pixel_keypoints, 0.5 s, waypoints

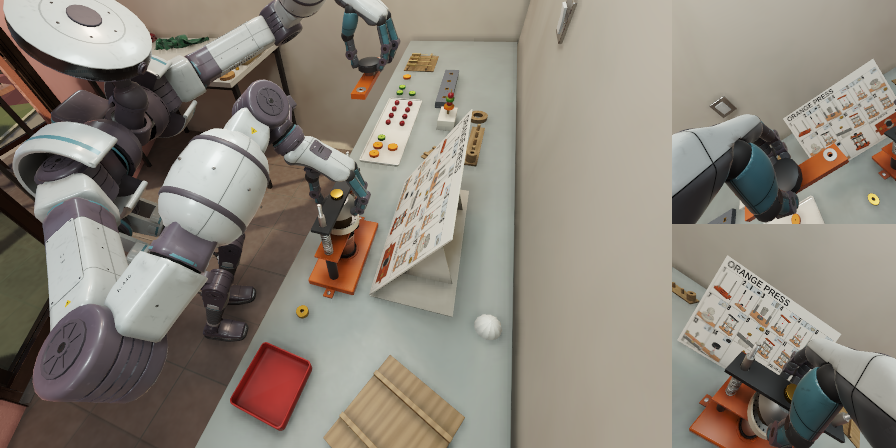R 4 -51 717, 11 66 74, 93 19 -31, 67, tips 22 14 153, 34 101 154, 9 101 154. L 83 -410 805, 12 66 74, -93 -18 31, 47, tips 21 -23 153, 34 -90 155, 8 -90 154. Base. Camera 697, -11 -66 -74

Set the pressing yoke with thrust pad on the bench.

R490369442483437447514445452t502537493i499481498m499480496 L530172498522254496542255501t502471493i499515497m500513496 B500500500
